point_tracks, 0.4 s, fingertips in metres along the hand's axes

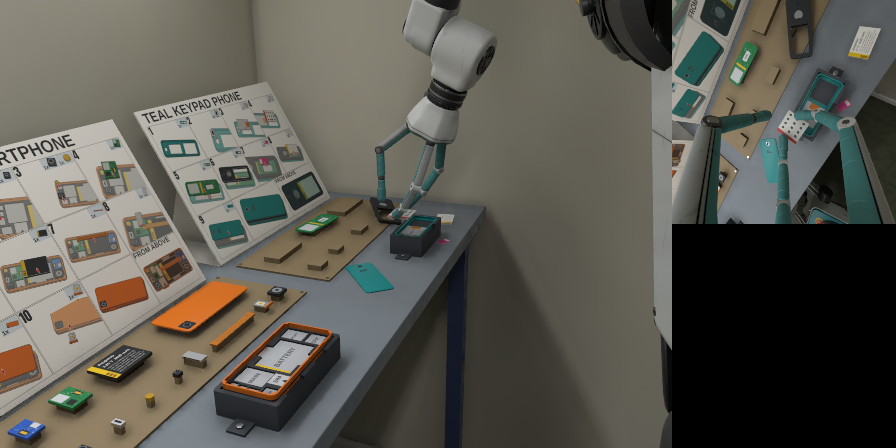R 107 -35 1105, -31 78 54, 82 51 -27, 40, tips 0 -28 200, 22 12 201, -23 12 201. Base. Camera 431, -4 -94 -33
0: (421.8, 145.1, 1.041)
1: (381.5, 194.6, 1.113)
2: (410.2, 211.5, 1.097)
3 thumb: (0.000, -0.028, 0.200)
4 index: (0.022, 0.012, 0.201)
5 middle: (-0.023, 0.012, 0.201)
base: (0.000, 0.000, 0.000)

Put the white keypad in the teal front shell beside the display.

0: (441.3, 147.3, 1.106)
1: (405.9, 197.1, 1.174)
2: (427.2, 208.1, 1.164)
4 index: (0.017, 0.011, 0.201)
5 middle: (-0.018, 0.011, 0.200)
